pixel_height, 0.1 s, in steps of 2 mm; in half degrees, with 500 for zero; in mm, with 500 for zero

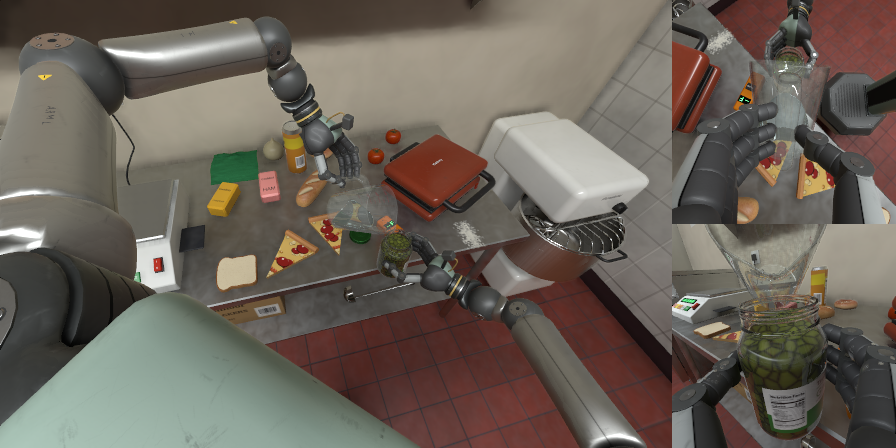R 162 636 412, -78 3 62, 62 0 78, 76, tips 0 -48 145, 23 45 147, 0 46 146, -23 46 146. L 20 453 505, 50 82 -28, -53 4 -84, 16, tips 0 19 144, 23 -15 146, 0 -15 146, -23 -14 146. Camera 1522, 0 78 62, 100 0 0

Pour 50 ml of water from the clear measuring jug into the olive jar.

R397251445500500500486t500536492i500480498m500480498r500480498 L345175537503500503485t500473487i500518492m500517493r500517492
